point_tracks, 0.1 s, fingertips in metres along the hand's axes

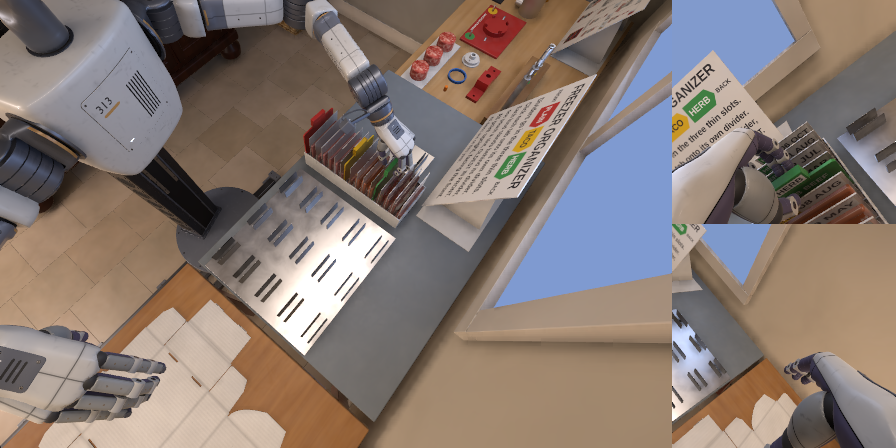R -288 172 404, -1 35 94, 93 35 -12, 96, tips 15 -12 123, 21 106 124, 4 106 125, -13 107 122, -28 104 102. L 150 -159 837, 4 41 91, -77 -57 29, 28, tips 15 -26 125, 24 -68 126, 6 -68 126, -10 -40 66, -22 -39 59. Base. Camera 906, 1 -35 -94
0: (31.3, 360.4, 0.292)
1: (78.5, 336.6, 0.411)
2: (153.1, 372.0, 0.397)
3 thumb: (0.015, -0.012, 0.123)
4 index: (0.021, 0.106, 0.124)
5 middle: (0.004, 0.106, 0.125)
6 ring: (-0.013, 0.107, 0.122)
7 little: (-0.028, 0.104, 0.102)
10: (396.4, 134.7, 0.728)
11: (383.0, 160.0, 0.844)
12: (397.4, 169.0, 0.830)
13 thumb: (0.015, -0.026, 0.125)
14 index: (0.024, -0.068, 0.126)
15 middle: (0.006, -0.068, 0.126)
16 ring: (-0.010, -0.040, 0.066)
17 little: (-0.022, -0.039, 0.059)
base: (0.000, 0.000, 0.000)

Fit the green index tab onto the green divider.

0: (31.1, 360.3, 0.292)
1: (78.4, 336.7, 0.411)
2: (152.9, 372.1, 0.397)
10: (397.6, 122.4, 0.692)
11: (379.5, 148.1, 0.812)
12: (402.5, 162.3, 0.790)
13 thumb: (0.015, -0.010, 0.125)
14 index: (0.024, -0.084, 0.126)
15 middle: (0.006, -0.084, 0.126)
17 little: (-0.021, -0.038, 0.059)
